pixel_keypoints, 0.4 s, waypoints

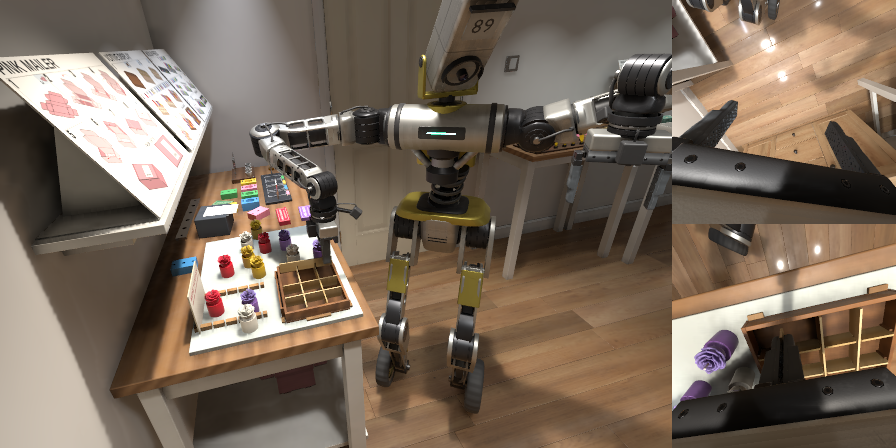R -27 92 963, 4 89 46, 24 44 -87, 2. L 499 -47 650, 7 88 46, 92 12 -37, 110. Base. Camera 597, -7 -88 -46

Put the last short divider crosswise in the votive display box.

R487497506489554502491557510 L789362500 B500500500
